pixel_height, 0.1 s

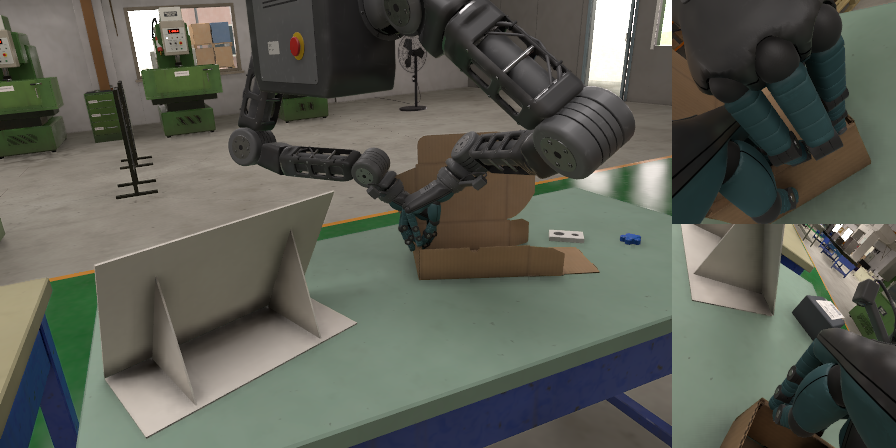R 157 429 1025, -6 100 5, -100 -7 5, 0, tips 13 40 123, 21 48 125, 4 50 124, -13 51 122. L 166 472 1090, 1 100 -1, -100 1 6, 5, tips 14 -33 122, 20 -52 124, 4 -53 125, -13 -53 121. Base. Camera 521, -2 35 94, 100 7 0

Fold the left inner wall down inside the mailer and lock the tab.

R421245078500500499500t502506498i500498499m500499500r500496500 L416247043501500501495t501493498i500506498m501503499r500501500 B500500500
